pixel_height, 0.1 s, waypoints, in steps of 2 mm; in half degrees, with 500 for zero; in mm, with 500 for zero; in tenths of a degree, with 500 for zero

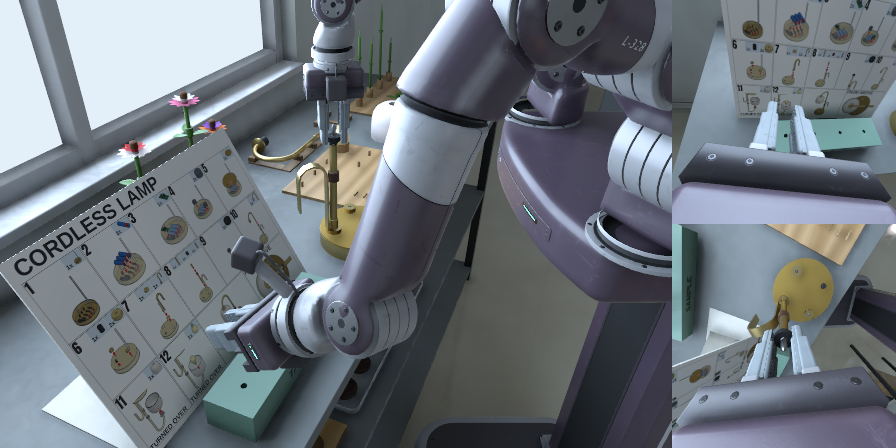R -4 385 875, 0 100 0, 99 0 15, 23. L -124 438 449, -68 55 48, 57 -1 82, 20. Base. Camera 1421, 0 55 84, 100 0 0

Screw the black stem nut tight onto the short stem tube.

R334134518500530500494 L228328492 B500500501
